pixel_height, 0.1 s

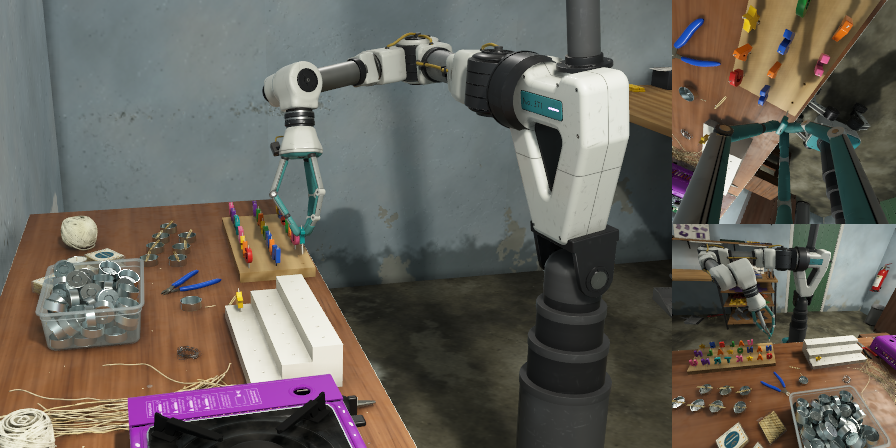R -62 554 1631, 5 94 -34, 98 2 20, 5, tips 0 -13 199, 5 4 198, -6 4 198. Base. Camera 647, 0 31 95, 100 0 0

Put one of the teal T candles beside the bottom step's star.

R299222115500475500495t500512496i496491497m506491497 B500500500
